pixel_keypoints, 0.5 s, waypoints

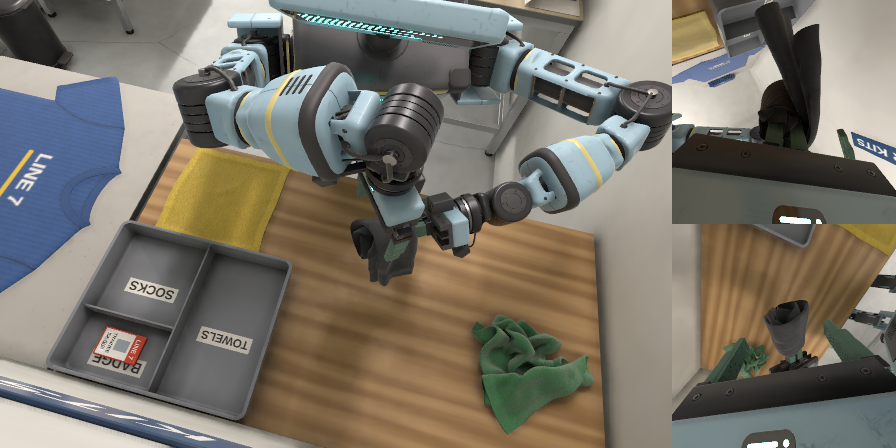R 63 -5 621, -5 46 89, -33 -84 42, 105. L 90 18 703, -97 24 -3, 14 44 -88, 5. Base. Camera 1698, 5 -46 -89

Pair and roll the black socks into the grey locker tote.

L618488500553518503549510497 B500500500
